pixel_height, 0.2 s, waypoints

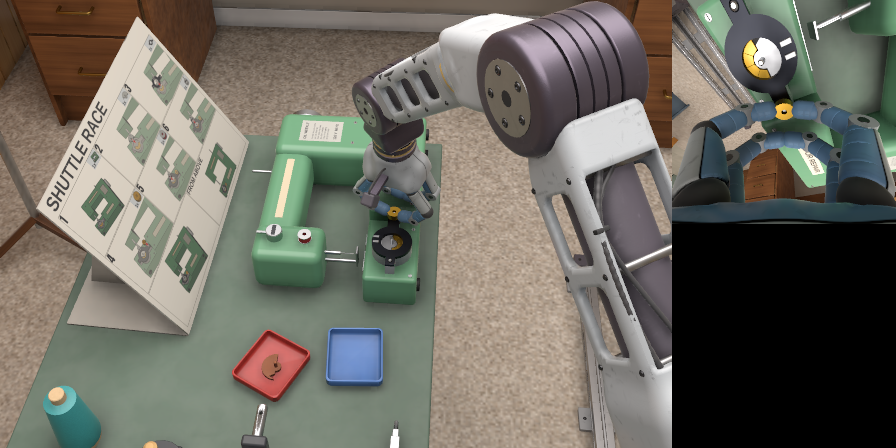R 57 910 835, 7 99 14, -88 -1 47, 13, tips 18 -14 130, 18 15 131, -18 5 129, -18 -5 129. Base. Camera 999, -3 75 66, 100 4 0

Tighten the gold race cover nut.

R403209090499556501487t500508496i500487493m500490494r500511494
